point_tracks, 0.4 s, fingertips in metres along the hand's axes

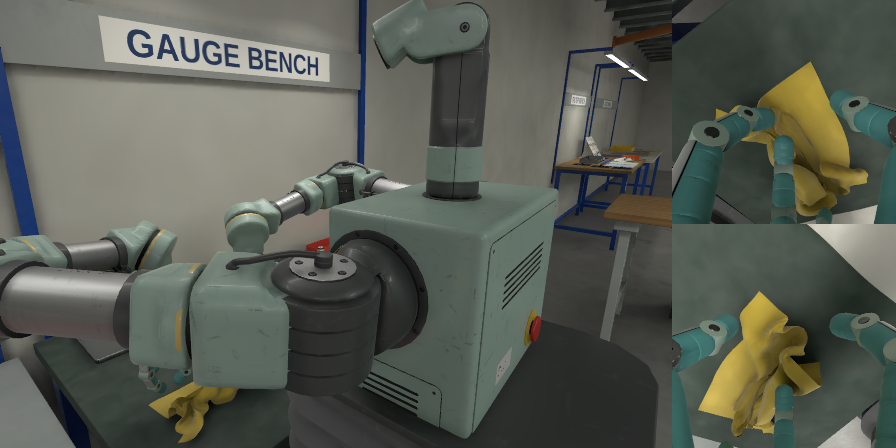R -173 233 835, 1 96 27, 75 17 -64, 82, tips 0 -49 147, 43 24 146, -42 24 147. L -297 269 698, 1 96 27, -75 -17 64, 40, tips 0 49 146, 15 -9 148, -16 -9 149. Base. Camera 1372, 0 -97 -26
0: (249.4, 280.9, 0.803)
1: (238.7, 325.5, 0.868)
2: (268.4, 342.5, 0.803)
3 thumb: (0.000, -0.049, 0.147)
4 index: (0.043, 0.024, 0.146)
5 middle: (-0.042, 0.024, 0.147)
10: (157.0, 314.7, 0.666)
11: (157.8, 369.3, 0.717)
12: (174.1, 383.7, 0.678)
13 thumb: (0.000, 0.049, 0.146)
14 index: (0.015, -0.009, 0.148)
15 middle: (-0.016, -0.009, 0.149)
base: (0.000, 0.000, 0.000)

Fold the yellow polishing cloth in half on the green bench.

0: (249.5, 280.8, 0.803)
1: (240.6, 326.4, 0.864)
2: (266.5, 341.2, 0.807)
4 index: (0.035, 0.020, 0.148)
5 middle: (-0.033, 0.020, 0.149)
10: (156.9, 314.7, 0.666)
11: (159.1, 370.5, 0.714)
12: (172.6, 382.3, 0.682)
14 index: (0.009, -0.005, 0.147)
15 middle: (-0.008, -0.005, 0.147)
